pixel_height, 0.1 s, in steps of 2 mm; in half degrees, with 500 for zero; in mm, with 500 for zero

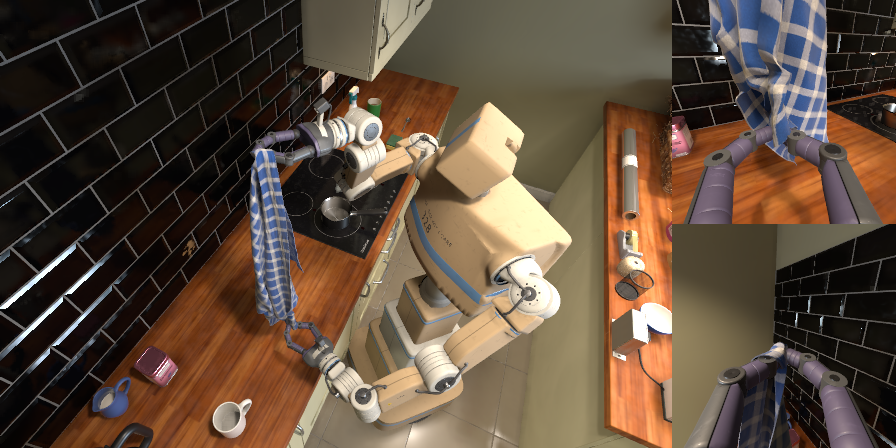R -129 455 552, -84 -10 -53, -53 -1 85, 0, tips 0 -4 146, 0 6 147. L -98 1043 477, -66 7 74, 75 -1 67, 0, tips 0 -1 144, 0 -17 144. Camera 2165, 2 77 64, 100 -3 0

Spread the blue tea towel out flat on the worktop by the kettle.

R260153854500500500500t500524485i500462473 L293323561500500500500t500480486i500530483
